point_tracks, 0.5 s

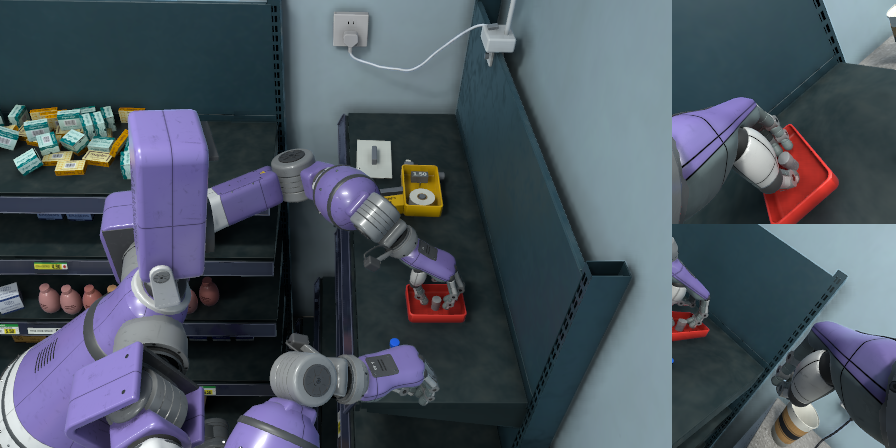R 117 249 1004, 39 57 73, 86 -51 -6, 0, tips 13 44 122, 22 50 126, 4 51 126, -12 51 121. L 193 147 1270, 12 74 66, -98 -3 22, 27, tips 15 -26 124, 24 -68 125, 6 -68 126, -10 -40 66. Base. Camera 999, 2 -73 -68
0: (385.5, 352.7, 0.917)
1: (406.0, 389.1, 1.005)
2: (417.3, 382.7, 1.004)
3: (0.013, 0.044, 0.122)
4: (0.022, 0.050, 0.126)
5: (0.004, 0.051, 0.126)
6: (-0.012, 0.051, 0.121)
10: (433.3, 254.7, 1.191)
11: (422.4, 298.1, 1.275)
12: (447.0, 299.6, 1.265)
13: (0.015, -0.026, 0.124)
14: (0.024, -0.068, 0.125)
15: (0.006, -0.068, 0.126)
16: (-0.010, -0.040, 0.066)
base: (0.000, 0.000, 0.000)

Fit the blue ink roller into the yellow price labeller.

0: (385.5, 352.8, 0.917)
1: (405.9, 389.2, 1.005)
2: (417.4, 382.6, 1.004)
3: (0.014, 0.043, 0.123)
4: (0.022, 0.048, 0.125)
5: (0.004, 0.049, 0.125)
10: (433.6, 246.5, 1.171)
11: (422.4, 291.1, 1.255)
12: (447.4, 292.6, 1.245)
13: (0.014, -0.026, 0.124)
